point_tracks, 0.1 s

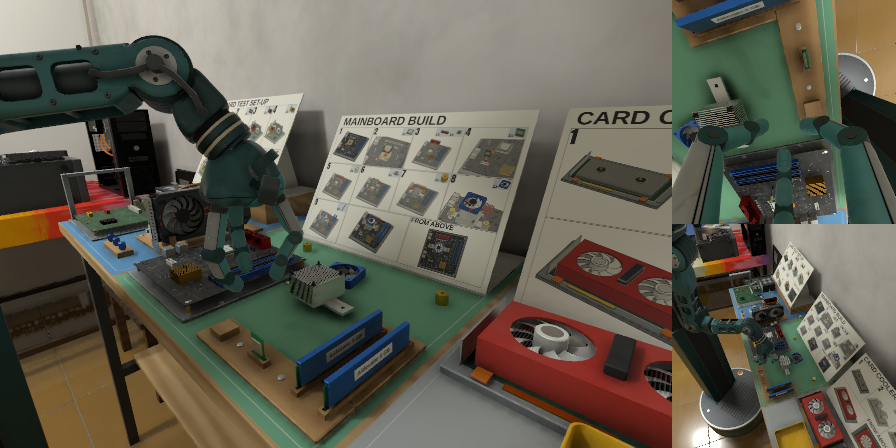R -107 59 449, 3 95 31, -100 4 -1, 42, tips 0 -29 152, 26 15 153, -25 15 153. Base. Camera 1060, -2 -96 -29
0: (240.6, 176.1, 0.412)
1: (275.7, 267.7, 0.449)
2: (227.2, 269.5, 0.449)
3: (0.000, -0.029, 0.152)
4: (0.026, 0.015, 0.153)
5: (-0.025, 0.015, 0.153)
base: (0.000, 0.000, 0.000)

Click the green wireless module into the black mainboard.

0: (243.0, 187.3, 0.365)
1: (280.7, 291.6, 0.396)
2: (229.0, 289.4, 0.405)
5: (-0.026, 0.015, 0.152)
